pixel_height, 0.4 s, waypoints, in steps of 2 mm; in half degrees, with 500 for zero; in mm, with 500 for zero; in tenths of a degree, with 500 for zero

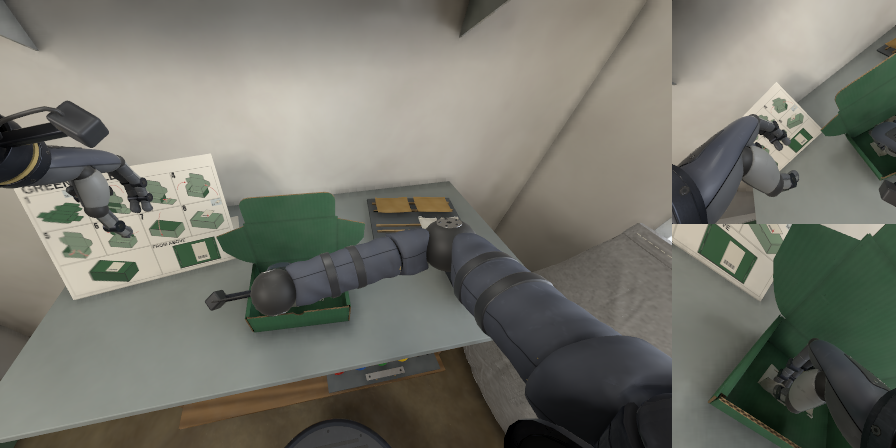R -133 547 300, 0 100 0, -19 0 98, 0, tips 14 34 123, 21 48 125, 4 47 125, -12 47 121, -28 49 109. L -309 252 270, 0 100 0, 16 0 -99, 40, tips 15 -19 124, 24 -74 125, 6 -74 125, -10 -40 66, -21 -39 60. Base. Camera 1427, 0 71 71, 100 0 0

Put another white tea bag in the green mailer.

R282297434500500500500t501503499i500502500m500506500r499509501l499507501 L131215587500500500501t500500500i500500500m500501500l500500500 B500500500
